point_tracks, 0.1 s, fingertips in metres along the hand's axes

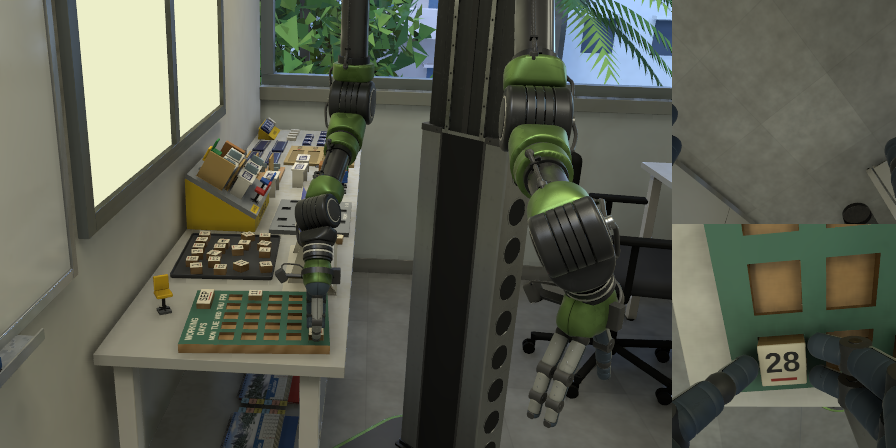R -41 213 1443, -3 94 33, -4 -33 94, 31, tips 0 -25 145, 12 23 147, -12 23 147. L 305 210 896, -3 94 33, 74 -20 64, 126, tips 0 75 145, 12 -74 147, -12 -74 147. Base. Camera 720, 3 -94 -33
0: (316.5, 273.1, 1.404)
1: (315.3, 332.9, 1.419)
2: (314.9, 321.1, 1.468)
3 thumb: (0.000, -0.025, 0.145)
4 index: (0.012, 0.023, 0.147)
5 middle: (-0.012, 0.023, 0.147)
10: (588.2, 303.0, 0.856)
11: (602.8, 368.9, 0.943)
12: (542.4, 409.6, 0.849)
13 thumb: (0.000, 0.075, 0.145)
14 index: (0.012, -0.074, 0.147)
15 middle: (-0.012, -0.074, 0.147)
base: (0.000, 0.000, 0.000)

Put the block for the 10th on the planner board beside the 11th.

0: (315.5, 263.5, 1.398)
1: (314.2, 324.1, 1.411)
2: (314.0, 311.6, 1.464)
3 thumb: (0.000, -0.027, 0.146)
4 index: (0.012, 0.026, 0.147)
5 middle: (-0.012, 0.027, 0.147)
10: (588.1, 302.9, 0.856)
11: (602.8, 368.8, 0.943)
12: (542.4, 409.5, 0.849)
